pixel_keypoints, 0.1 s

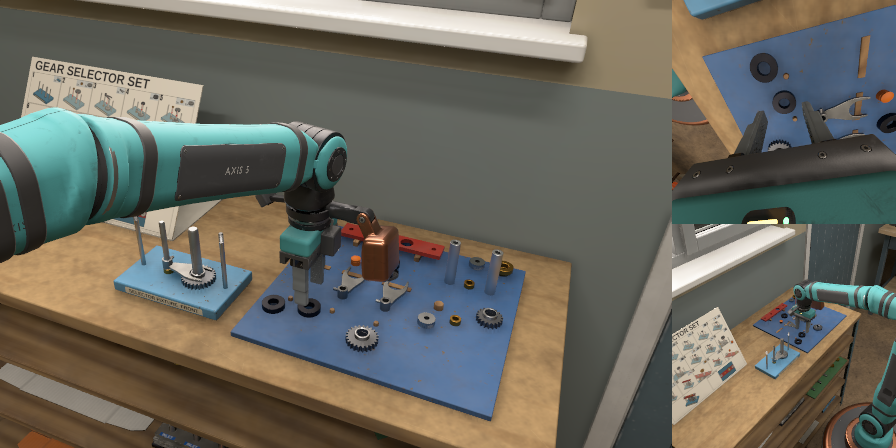R -42 98 912, -3 86 52, 37 -47 80, 49. Base. Camera 619, 3 -85 -52

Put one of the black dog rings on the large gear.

R473497502 B500500500
